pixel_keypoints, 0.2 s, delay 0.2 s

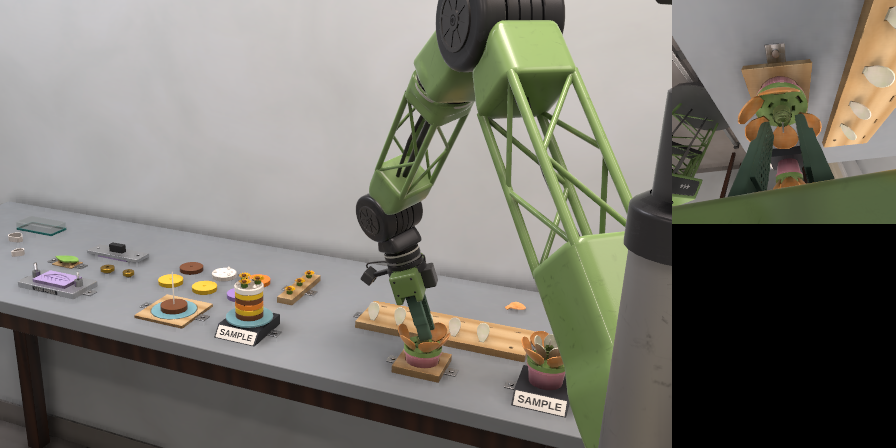R 166 201 1375, 31 93 23, 23 -30 93, 29. Base. Camera 695, 2 -95 -32

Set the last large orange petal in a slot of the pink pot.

R598541531609641524612622535 B500500500
